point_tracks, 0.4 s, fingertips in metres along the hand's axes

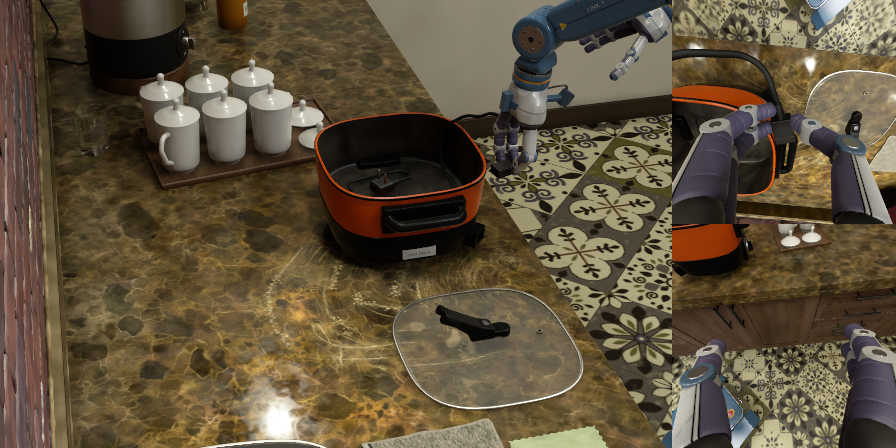R 540 -337 2272, -78 59 21, -19 -54 82, 126, tips 0 -75 146, 12 74 147, -12 74 147. L 292 -102 1849, -10 82 57, 27 57 -78, 14, tips 0 14 143, 12 -16 144, -12 -18 147. Camera 1158, 0 -83 -56
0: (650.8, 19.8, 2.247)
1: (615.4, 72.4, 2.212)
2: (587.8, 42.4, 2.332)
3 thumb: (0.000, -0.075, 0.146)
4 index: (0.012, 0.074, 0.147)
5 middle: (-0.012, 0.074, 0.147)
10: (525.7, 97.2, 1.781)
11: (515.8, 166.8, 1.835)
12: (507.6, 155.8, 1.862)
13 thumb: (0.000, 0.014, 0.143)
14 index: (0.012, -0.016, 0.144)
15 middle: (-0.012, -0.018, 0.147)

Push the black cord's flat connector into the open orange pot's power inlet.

0: (650.6, 20.0, 2.247)
1: (615.1, 72.6, 2.213)
2: (587.7, 42.5, 2.333)
10: (531.0, 134.0, 1.817)
11: (513.8, 199.4, 1.873)
12: (516.5, 194.1, 1.889)
13 thumb: (0.000, -0.014, 0.128)
14 index: (0.012, 0.005, 0.135)
15 middle: (-0.012, 0.016, 0.129)
